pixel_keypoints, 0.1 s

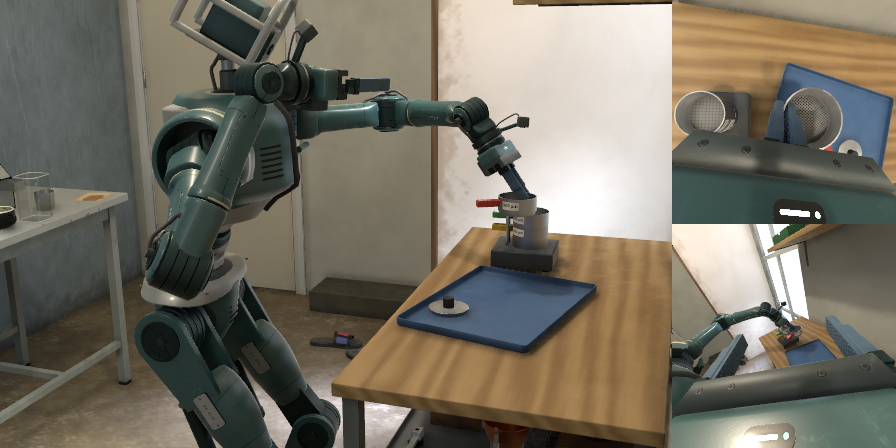R 36 -241 1446, 74 -13 66, 67 21 -71, 110. L 403 -62 1843, 53 84 -8, -50 23 -83, 4. Base. Camera 626, -3 -97 -26

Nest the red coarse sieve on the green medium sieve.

R466288500 L662378528687448525691446521
